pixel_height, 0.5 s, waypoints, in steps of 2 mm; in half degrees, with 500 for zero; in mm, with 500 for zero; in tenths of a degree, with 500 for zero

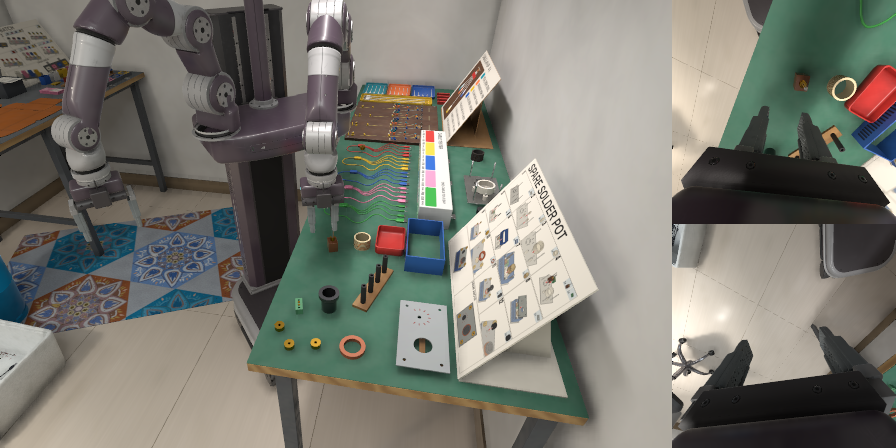R -499 543 741, 0 100 0, 86 0 51, 94. L -29 574 794, 1 100 1, 99 -1 13, 42. Base. Camera 1482, 0 58 81, 100 0 0

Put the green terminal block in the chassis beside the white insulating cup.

R112226470500500500500 L288245441499497501496 B500500500
